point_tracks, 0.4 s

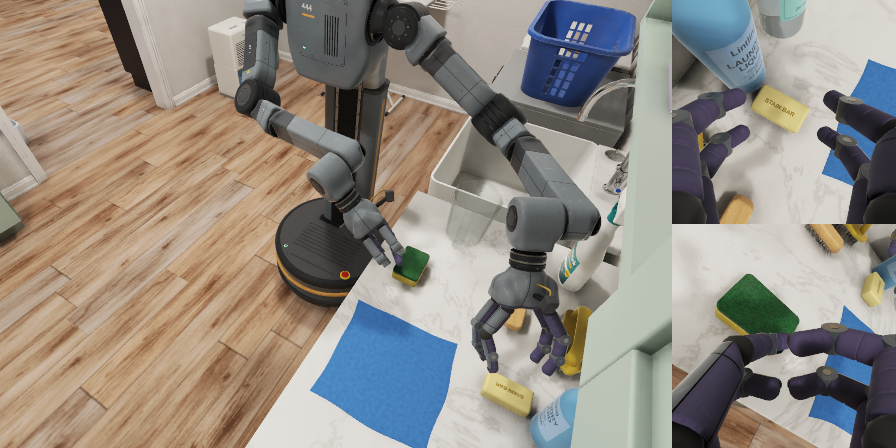R 149 87 925, 63 73 25, 6 28 -96, 0, tips 0 1 176, 22 13 130, -22 13 130, -22 -13 130. L 336 253 713, -4 99 16, -100 -4 0, 80, tips 22 50 176, 22 -49 176, -22 -49 176, -22 49 176. Camera 785, 3 -69 -73
0: (366.2, 222.4, 0.895)
1: (395.5, 257.3, 0.935)
2: (397.2, 260.3, 0.915)
3: (0.000, 0.001, 0.176)
4: (0.022, 0.013, 0.130)
5: (-0.022, 0.013, 0.130)
6: (-0.022, -0.013, 0.130)
10: (521.8, 296.9, 0.694)
11: (487.7, 357.0, 0.713)
12: (541.0, 359.1, 0.713)
13: (0.022, 0.050, 0.176)
14: (0.022, -0.049, 0.176)
15: (-0.022, -0.049, 0.176)
16: (-0.022, 0.049, 0.176)

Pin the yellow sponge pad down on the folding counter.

0: (363.0, 224.8, 0.888)
1: (394.7, 256.7, 0.931)
2: (396.7, 260.0, 0.912)
10: (509.2, 303.8, 0.680)
11: (495.7, 372.6, 0.691)
12: (536.7, 354.5, 0.717)
13: (0.022, 0.047, 0.176)
14: (0.022, -0.048, 0.175)
15: (-0.022, -0.048, 0.175)
16: (-0.022, 0.048, 0.175)
